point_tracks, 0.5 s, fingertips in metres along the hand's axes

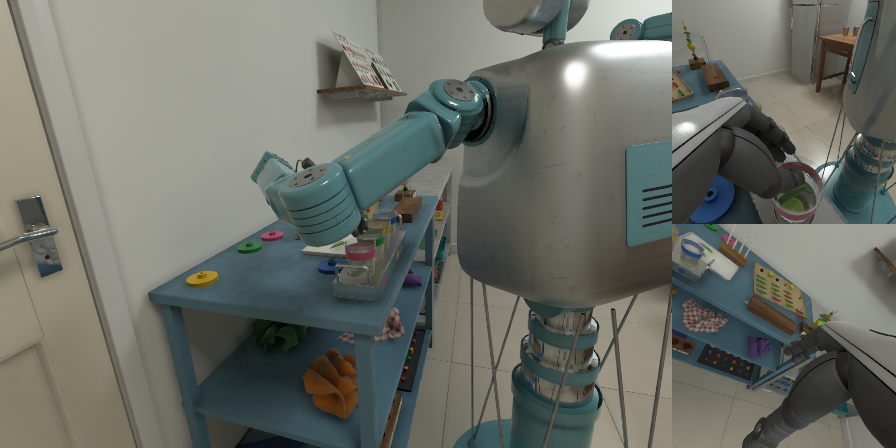R 670 -301 1026, 7 96 28, -76 -13 64, 96, tips 15 -12 123, 21 106 124, 4 106 125. L 49 10 796, 60 79 -12, -53 28 -80, 20, tips 15 -29 124, 21 -64 126, 4 -65 125. Base. Camera 378, -7 -96 -28
0: (575.1, 72.0, 0.992)
1: (595.1, 116.1, 0.989)
2: (547.1, 118.4, 1.063)
3 thumb: (0.015, -0.012, 0.123)
4 index: (0.021, 0.106, 0.124)
5 middle: (0.004, 0.106, 0.125)
10: (324.5, 185.3, 0.810)
11: (352.6, 230.3, 0.779)
12: (361.2, 225.0, 0.812)
13 thumb: (0.015, -0.029, 0.124)
14 index: (0.021, -0.064, 0.126)
15 middle: (0.004, -0.065, 0.125)
base: (0.000, 0.000, 0.000)

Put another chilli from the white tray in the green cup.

0: (575.1, 71.9, 0.992)
1: (595.1, 116.0, 0.989)
2: (547.2, 118.4, 1.063)
10: (323.6, 172.9, 0.802)
11: (351.7, 218.0, 0.771)
12: (360.8, 213.1, 0.804)
14 index: (0.021, -0.065, 0.125)
